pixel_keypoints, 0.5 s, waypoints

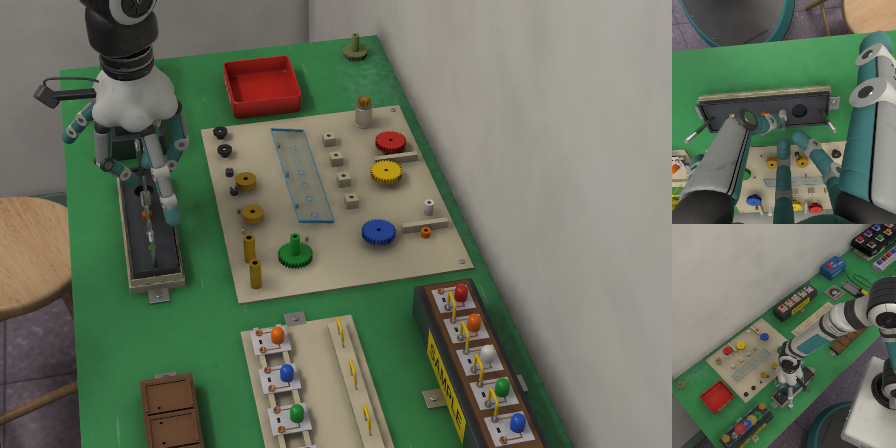R -237 -68 1325, 0 75 66, 72 -46 52, 21, tips 0 -19 147, 108 -35 133, 11 14 146, -11 15 147, -106 -35 135. Base. Camera 904, 1 -75 -66

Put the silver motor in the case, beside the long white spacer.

R355223507348357507379337506t500499500i504498496m501501500r500501500l494498495 B500500500
